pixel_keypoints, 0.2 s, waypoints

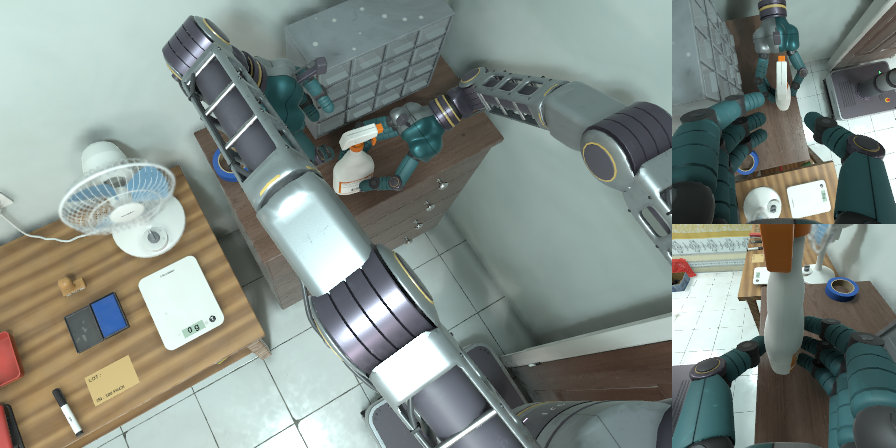R 65 -138 1260, -78 52 35, -43 -85 30, 51, tips 0 -40 231, 37 41 235, 0 39 235, -37 35 234. L -39 -190 997, 45 16 88, 30 90 -32, 67, tips 0 51 232, 37 -44 234, 0 -44 234, -37 -44 234. Camera 2095, 4 -34 -94

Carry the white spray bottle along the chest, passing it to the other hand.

R562379497529432499519405495t500519494i500489497m500487497r500489497 L458329514494388511481333513t500499500i500497500m500497500r500497500
